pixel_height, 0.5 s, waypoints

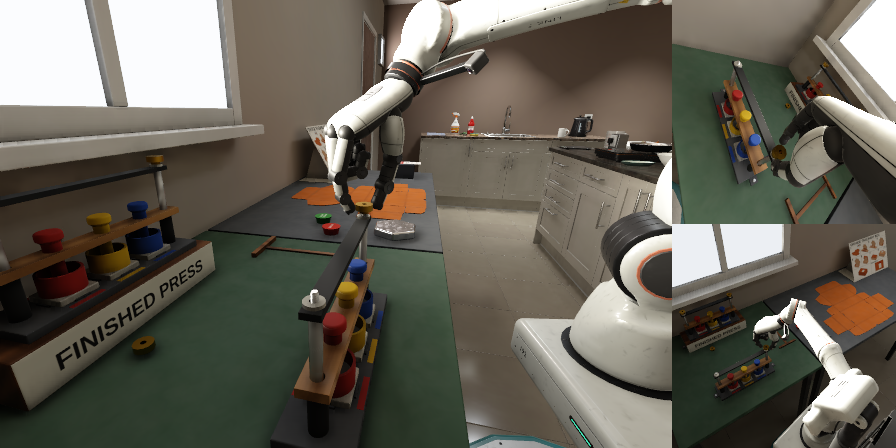R 46 140 525, 0 100 0, -90 0 -44, 18, tips 20 40 176, 24 95 177, 9 63 99, -14 59 88, -31 58 80. Base. Camera 337, 0 33 95, 100 0 0

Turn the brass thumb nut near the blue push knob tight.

R363199197500500500482t486517499i513483498m500500499r500500500l500500500 B500500500
